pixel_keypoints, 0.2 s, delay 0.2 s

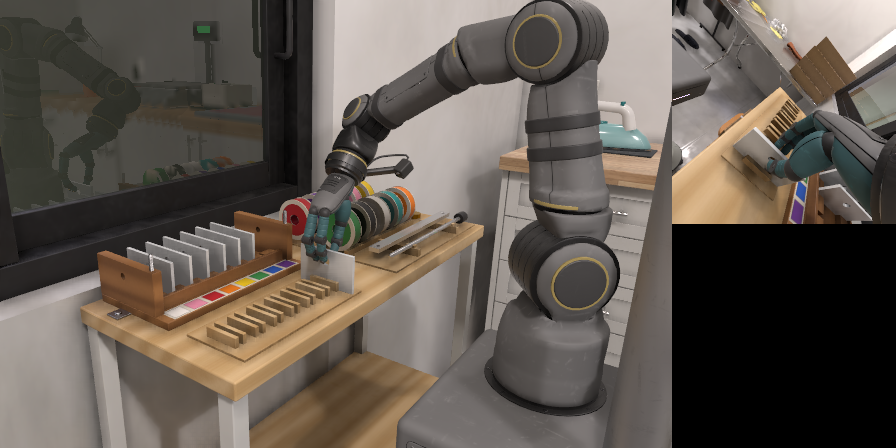R -12 41 808, -6 97 25, -58 17 -80, 18, tips 12 24 105, 17 55 106, 4 54 106. Base. Camera 322, 2 -95 -30

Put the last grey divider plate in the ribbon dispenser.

R495420500496537495485544506t500506500i500494500m500494500 B500500500
